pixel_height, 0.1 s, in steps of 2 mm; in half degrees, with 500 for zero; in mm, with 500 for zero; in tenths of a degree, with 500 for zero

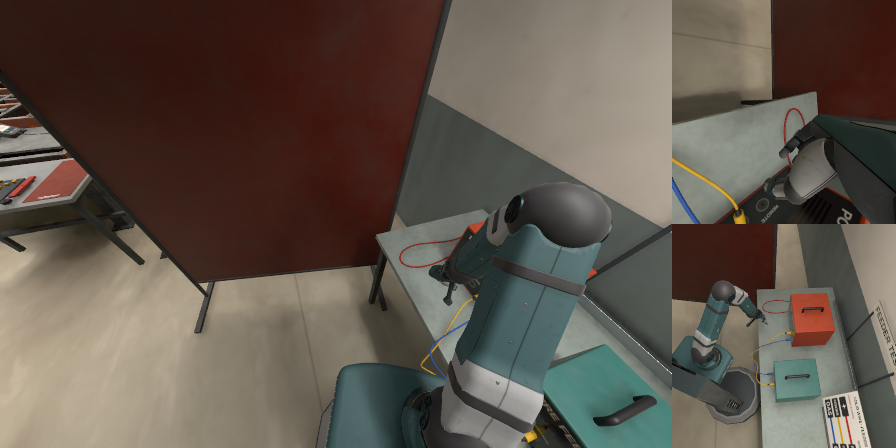R 411 758 406, 62 79 -3, -47 40 79, 21, tips 16 22 124, 16 72 125, 6 44 74. Base. Camera 1749, 0 73 68, 100 0 0

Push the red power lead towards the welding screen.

R446283496500500500499t500499500i500500500m500500500 B540501522
